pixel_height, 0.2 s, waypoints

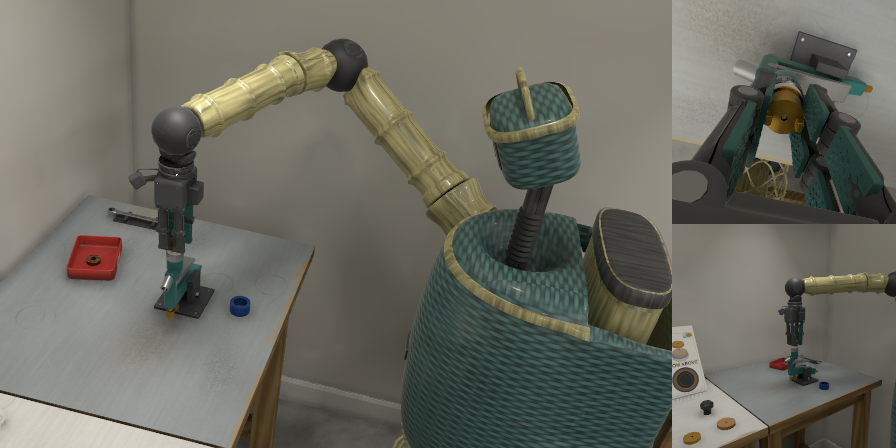R -206 831 1190, 0 100 0, 21 0 98, 25. Camera 1033, 7 54 84, 99 -13 0

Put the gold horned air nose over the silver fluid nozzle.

R175237201500500500512
